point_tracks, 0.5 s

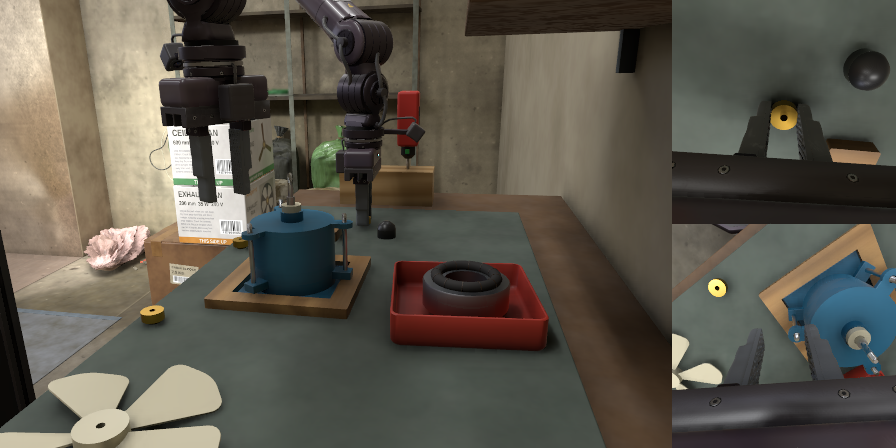R -126 -42 607, 3 96 29, 66 -24 71, 37. L 49 -14 928, 2 96 29, -20 28 -94, 22. Base. Camera 1131, -3 -96 -29
0: (213.8, 76.3, 0.572)
1: (203.0, 191.0, 0.587)
2: (243.5, 181.7, 0.627)
10: (362.4, 145.7, 0.893)
11: (361.2, 218.4, 0.908)
12: (364.8, 211.8, 0.947)
base: (0.000, 0.000, 0.000)

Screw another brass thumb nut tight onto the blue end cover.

0: (178.5, 112.8, 0.560)
1: (174.7, 230.3, 0.569)
2: (205.0, 216.0, 0.620)
10: (362.5, 145.6, 0.893)
11: (362.2, 216.5, 0.918)
12: (364.0, 213.3, 0.937)
